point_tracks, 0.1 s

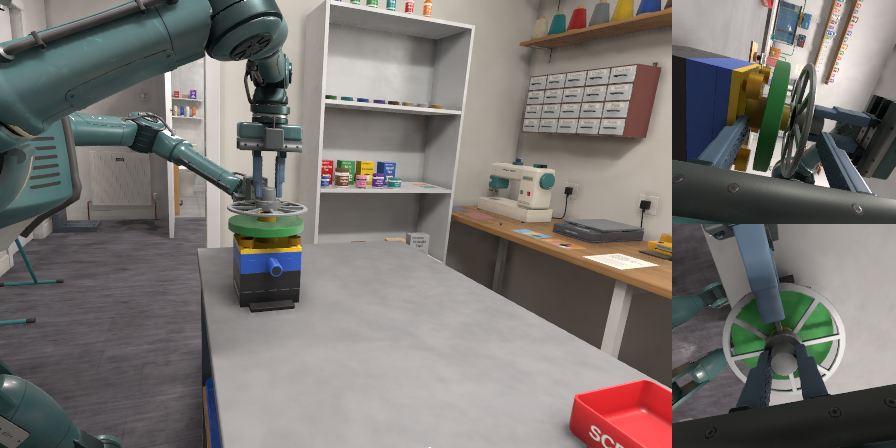R -125 -62 763, -6 97 22, 94 -2 35, 26. L -146 -28 822, 34 22 -91, 7 -98 -21, 75. Base. Camera 323, 6 -97 -22
0: (269.0, 122.9, 0.737)
1: (254.8, 189.5, 0.755)
2: (279.7, 189.7, 0.771)
10: (251.9, 199.2, 0.931)
11: (262.3, 185.4, 0.812)
12: (260.8, 232.4, 0.832)
base: (0.000, 0.000, 0.000)

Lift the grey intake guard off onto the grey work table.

0: (281.7, 120.7, 0.718)
1: (273.9, 189.0, 0.740)
2: (284.9, 189.2, 0.748)
10: (252.1, 200.6, 0.933)
11: (262.7, 187.3, 0.813)
12: (261.1, 234.5, 0.834)
